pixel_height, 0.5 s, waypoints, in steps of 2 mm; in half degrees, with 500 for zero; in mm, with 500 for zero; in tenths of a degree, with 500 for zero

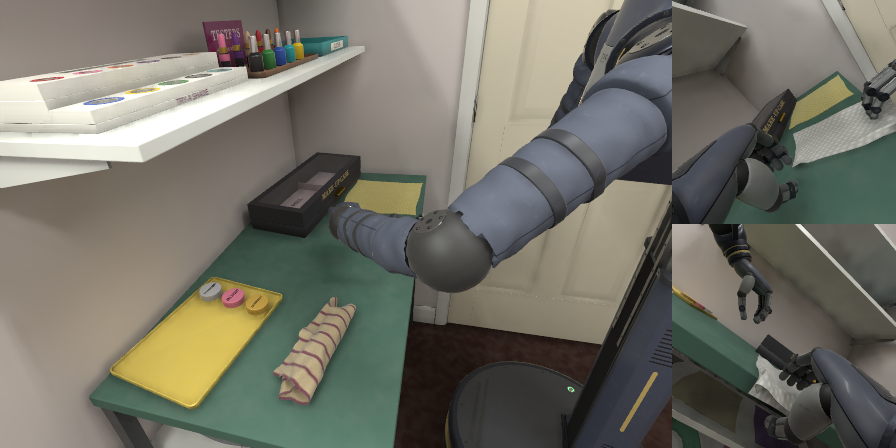R 206 564 855, -74 64 20, -62 -77 17, 50, tips 15 14 125, 21 79 126, 4 79 126, -12 79 121, -28 82 109. L 15 481 782, 0 91 42, 1 42 -91, 20, tips 15 -29 124, 21 -64 125, 4 -65 125, -13 -65 122, -28 -67 109. Base. Camera 1021, -3 50 87, 100 6 0

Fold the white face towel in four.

R417240229500500500499t500503500i500498500m500498500r500498500l500499500 L352232270501500500500t500500500i500500500m500499500r500500500l500500500 B500500500
